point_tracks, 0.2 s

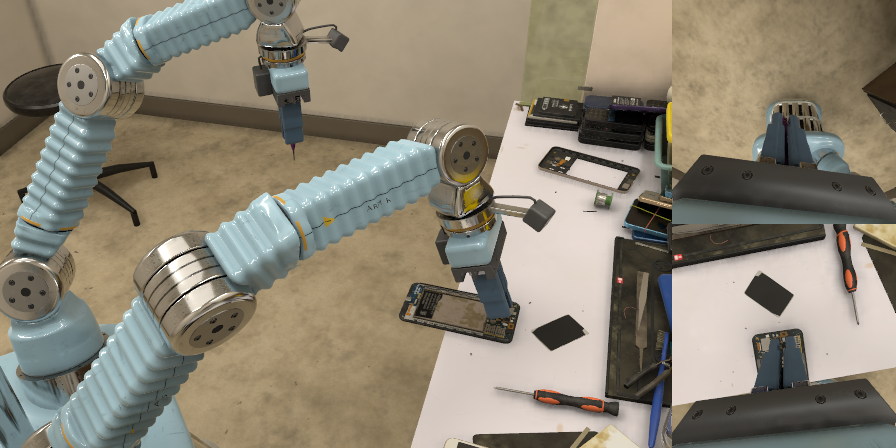R 205 101 914, 36 82 44, -33 55 -77, 8. L -67 -141 1119, 6 78 62, 27 58 -77, 7. Camera 695, -6 -78 -62
0: (470.5, 224.8, 0.862)
1: (498.8, 296.1, 0.924)
2: (495.4, 310.0, 0.903)
10: (283.2, 60.1, 1.045)
11: (293.4, 136.0, 1.108)
12: (289.4, 127.4, 1.129)

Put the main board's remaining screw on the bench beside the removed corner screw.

0: (469.0, 228.4, 0.866)
1: (497.5, 299.0, 0.928)
2: (494.0, 313.1, 0.907)
10: (283.3, 60.0, 1.045)
11: (292.9, 134.8, 1.111)
12: (290.0, 128.5, 1.127)
